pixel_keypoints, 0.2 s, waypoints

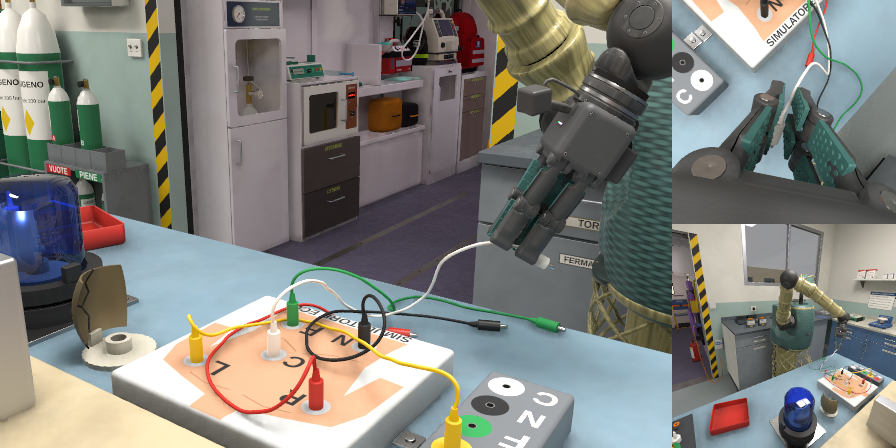R 189 12 702, -48 83 30, 10 -29 95, 11. Base. Camera 360, 0 -96 -29

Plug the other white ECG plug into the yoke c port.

R759358489684509483679499469 B500500500
